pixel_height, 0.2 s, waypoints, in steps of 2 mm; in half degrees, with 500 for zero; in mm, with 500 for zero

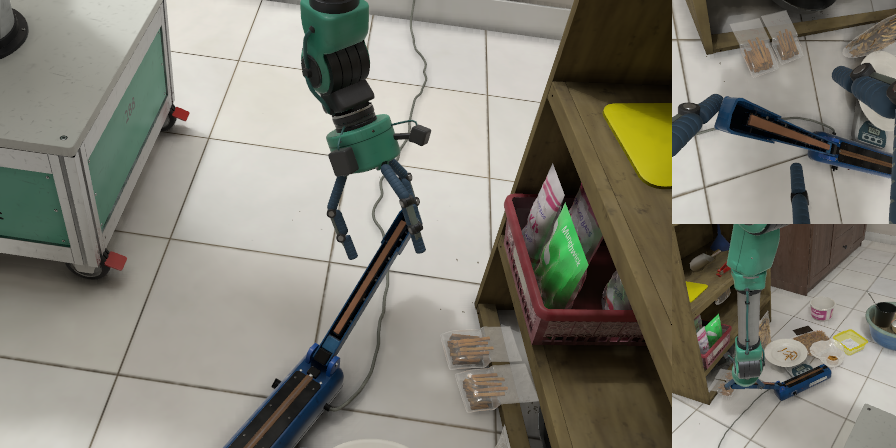R 164 866 814, 39 80 -46, 37 -59 -72, 128. Camera 1060, 6 71 70, 100 -8 0

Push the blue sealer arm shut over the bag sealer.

R385235128499501500500
